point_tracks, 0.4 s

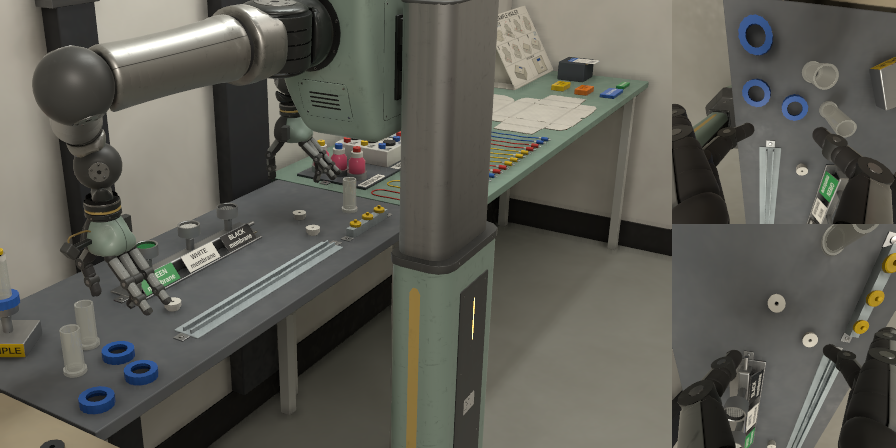R -98 -119 2091, 3 93 37, 95 9 -29, 95, tips 0 -59 146, 23 100 132, 0 53 147, -23 102 130. L -381 122 1490, 1 93 37, -84 -19 50, 66, tips 0 42 141, 23 -103 129, 0 -41 142, -23 -101 130. Base. Camera 806, -1 -93 -38
0: (291.9, 124.8, 2.047)
1: (271.8, 171.7, 2.108)
2: (316.9, 175.1, 2.074)
3: (0.000, -0.059, 0.146)
4: (0.023, 0.100, 0.132)
5: (0.000, 0.053, 0.147)
6: (-0.023, 0.102, 0.130)
10: (104.6, 229.5, 1.445)
11: (94.6, 288.6, 1.511)
12: (130.4, 300.4, 1.468)
13: (0.000, 0.042, 0.141)
14: (0.023, -0.103, 0.129)
15: (0.000, -0.041, 0.142)
16: (-0.023, -0.101, 0.130)
base: (0.000, 0.000, 0.000)

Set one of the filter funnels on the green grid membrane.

0: (324.6, 118.8, 2.100)
1: (305.9, 165.5, 2.154)
2: (346.5, 167.0, 2.134)
3: (0.000, -0.054, 0.146)
4: (0.023, 0.102, 0.130)
5: (0.000, 0.050, 0.147)
6: (-0.023, 0.101, 0.130)
10: (104.7, 229.4, 1.445)
11: (94.6, 288.4, 1.512)
12: (130.6, 300.3, 1.468)
13: (0.000, 0.043, 0.141)
14: (0.023, -0.102, 0.129)
16: (-0.023, -0.104, 0.128)
